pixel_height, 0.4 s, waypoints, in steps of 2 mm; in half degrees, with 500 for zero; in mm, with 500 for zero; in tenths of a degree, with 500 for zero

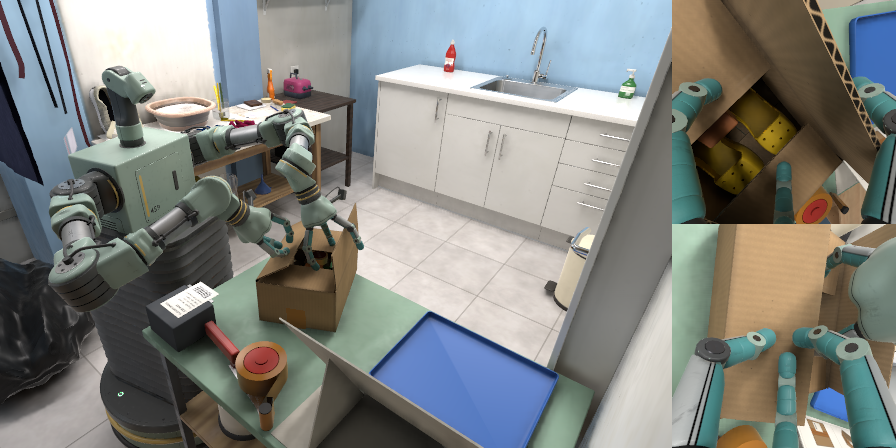R -122 583 901, 56 74 36, 78 -34 -53, 19, tips 0 -18 147, 16 9 146, -12 11 146. L 7 615 927, 41 90 -15, 85 -44 -30, 121, tips 0 70 147, 59 -35 147, -59 -34 147. Base. Camera 1544, 1 50 87, 100 -1 0

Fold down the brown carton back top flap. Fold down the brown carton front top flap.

R289256464500500500506t500499500i500500501m495507502 L334251462501500500504t500498500i502497499m498497499 B500500500
